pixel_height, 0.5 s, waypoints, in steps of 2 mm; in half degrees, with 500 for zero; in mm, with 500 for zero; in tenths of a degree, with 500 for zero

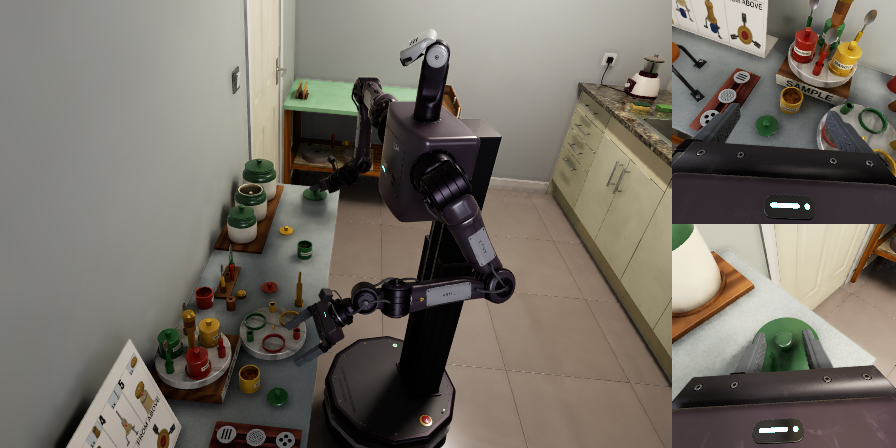R -12 1019 1846, -58 59 56, 69 0 72, 46. L -40 910 843, -79 57 -21, -26 0 97, 110. Base. Camera 1832, 4 55 84, 100 -7 0

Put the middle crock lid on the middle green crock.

R314188398500501500500 L294342461 B500500500
